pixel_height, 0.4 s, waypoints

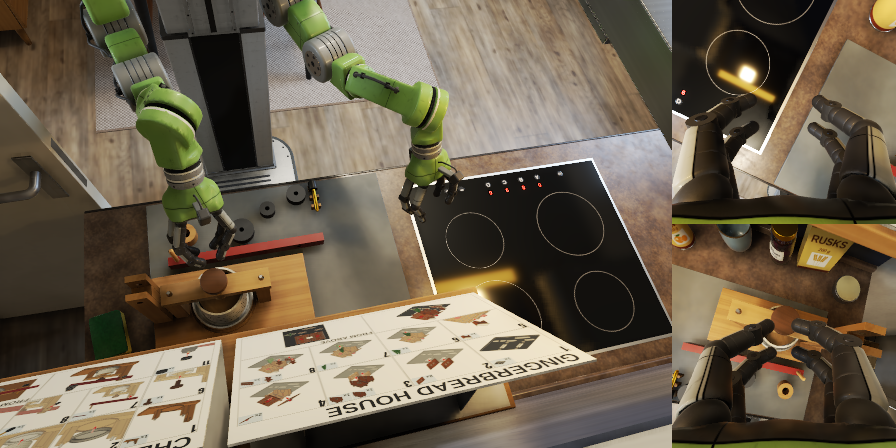R -162 801 282, 13 85 -52, -88 -14 -46, 18, tips 19 -18 145, 18 16 145, -18 16 145, -18 -17 145. L 291 908 449, 26 90 -35, -80 0 -60, 61, tips 18 39 147, 18 -38 147, -18 -39 147, -18 38 147. Base. Camera 1057, 8 91 40, 100 -9 0

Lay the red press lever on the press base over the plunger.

R204230255512456525509t500496502i500505502m500505502r500496502 L429203148500500500499t500500500i500500500m500500500r500500500 B500500500
